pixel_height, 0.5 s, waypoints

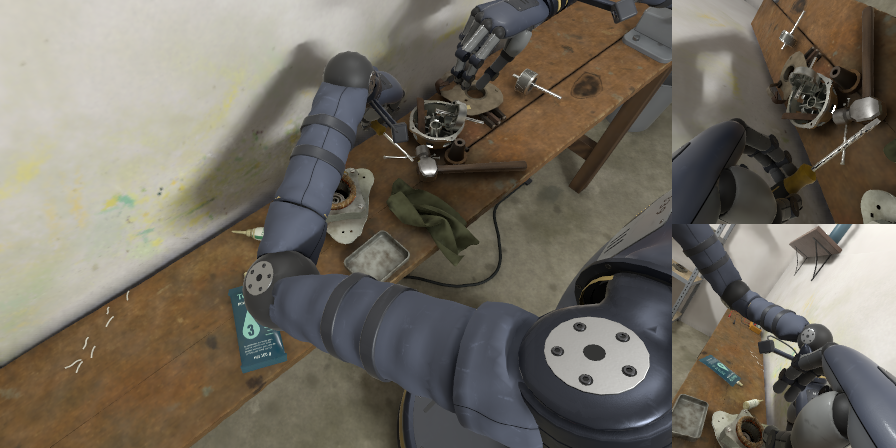R 198 486 560, -42 86 -28, -76 -51 -41, 32, tips 15 24 124, 24 71 125, 6 70 125, -10 41 66, -21 39 59. L 50 625 617, -22 95 24, -74 0 -67, 16, tips 15 -32 124, 23 -62 125, 6 -63 126, -10 -40 61, -22 -40 56. Base. Camera 783, -3 85 53, 100 3 0

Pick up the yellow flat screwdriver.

R473079297500500500501t500500500i500501500m500500500r500500500l501500500 L372129175524520530485t502495499i500502500m500502499r500499499l501500499 B500500500
